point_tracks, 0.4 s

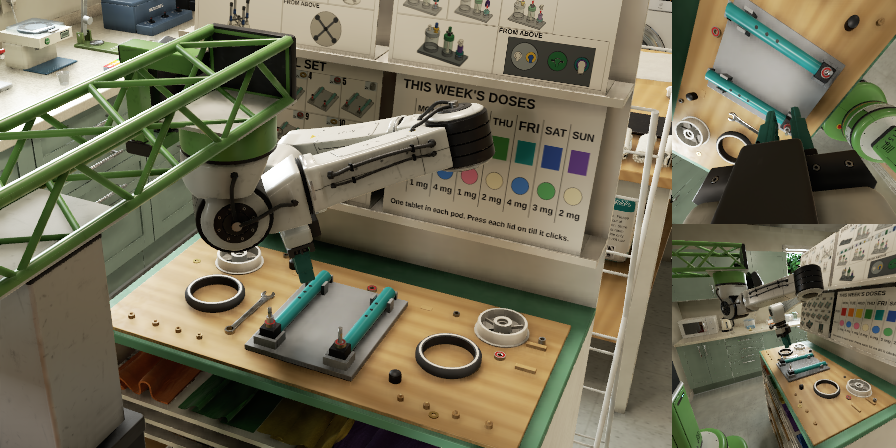R -59 88 1697, 18 79 59, 27 54 -80, 21. Base. Camera 1059, 1 -88 -47
0: (290.2, 219.3, 1.626)
1: (300.8, 263.5, 1.713)
2: (306.2, 276.2, 1.680)
base: (0.000, 0.000, 0.000)

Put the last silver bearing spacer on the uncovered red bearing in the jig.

0: (355.0, 235.4, 1.636)
1: (367.5, 276.0, 1.725)
2: (361.9, 291.0, 1.696)
